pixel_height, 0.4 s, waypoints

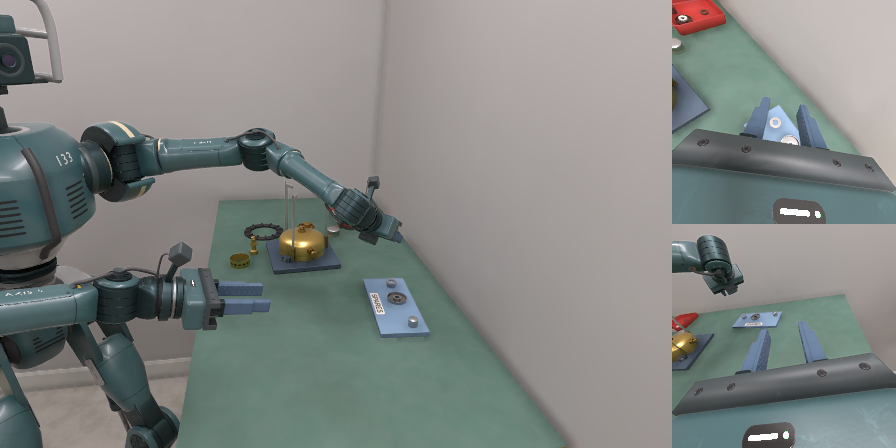R -113 388 607, 90 21 38, 39 0 -92, 40. L 146 422 956, 50 57 65, 79 0 -61, 38. Base. Camera 590, 1 38 92, 100 -4 0

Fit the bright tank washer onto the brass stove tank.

R258296203 L387274059500500500500 B500500500
